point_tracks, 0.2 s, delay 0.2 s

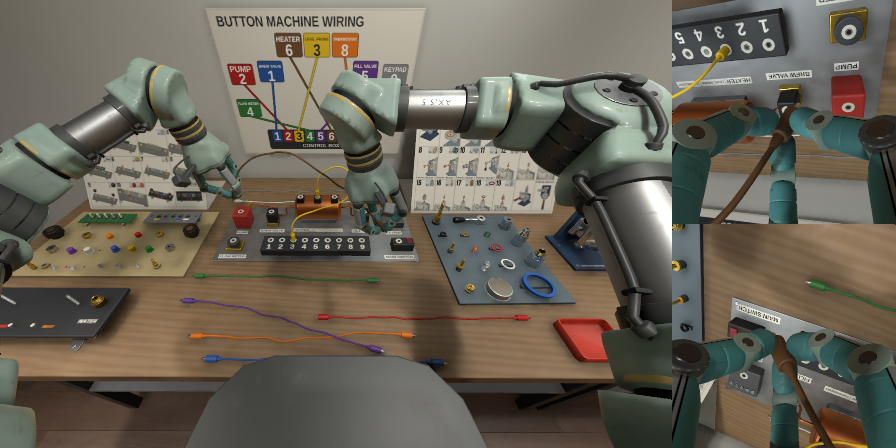R 91 3 490, 29 69 66, -91 -1 41, 9, tips 0 -15 145, 9 6 145, -10 6 145. L -251 -79 580, 20 61 76, -91 40 -8, 9, tips 0 13 144, 10 -7 145, -10 -7 145. Base. Head 0 42. Camera 547, 0 -73 -68
0: (367.9, 176.5, 0.410)
1: (386.1, 224.4, 0.484)
2: (372.4, 224.2, 0.495)
3: (0.000, -0.015, 0.145)
4: (0.009, 0.006, 0.145)
5: (-0.010, 0.006, 0.145)
10: (201.8, 148.8, 0.489)
11: (226.8, 193.0, 0.579)
12: (238.1, 188.4, 0.582)
13: (0.000, 0.013, 0.144)
14: (0.010, -0.007, 0.145)
15: (-0.010, -0.007, 0.145)
base: (0.000, 0.000, 0.000)
head: (0.001, 0.741)

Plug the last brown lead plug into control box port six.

0: (351.7, 172.1, 0.443)
1: (368.3, 220.0, 0.514)
2: (359.9, 219.1, 0.524)
3: (0.000, -0.005, 0.141)
4: (-0.005, 0.000, 0.137)
5: (0.004, 0.000, 0.137)
10: (230.2, 145.1, 0.579)
11: (257.0, 180.0, 0.672)
12: (262.7, 175.8, 0.673)
13: (0.000, 0.007, 0.141)
14: (-0.004, -0.002, 0.138)
15: (0.004, -0.003, 0.138)
